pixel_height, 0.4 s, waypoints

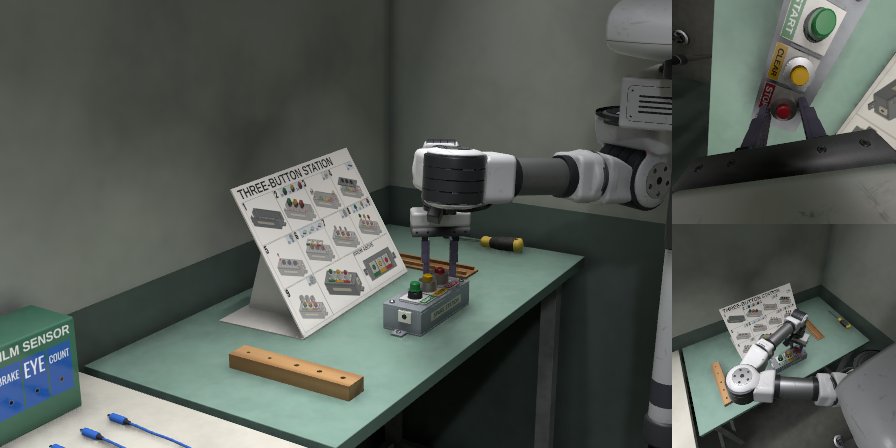R 192 595 1732, 0 100 -1, -100 0 -1, 39. Camera 675, 0 28 96, 100 1 0

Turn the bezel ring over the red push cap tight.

R438265088500441500500
